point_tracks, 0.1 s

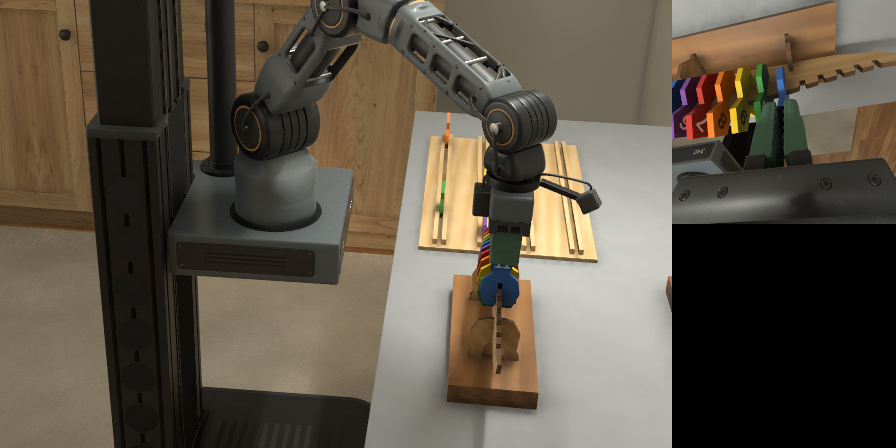R 225 38 1461, -3 89 46, -13 45 -88, 6. Base. Camera 888, 2 -89 -46
0: (512.9, 169.4, 1.407)
1: (503.5, 247.0, 1.473)
2: (503.7, 256.1, 1.450)
base: (0.000, 0.000, 0.000)

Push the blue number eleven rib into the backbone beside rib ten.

0: (511.8, 179.6, 1.413)
1: (502.5, 257.4, 1.476)
2: (502.7, 264.6, 1.458)
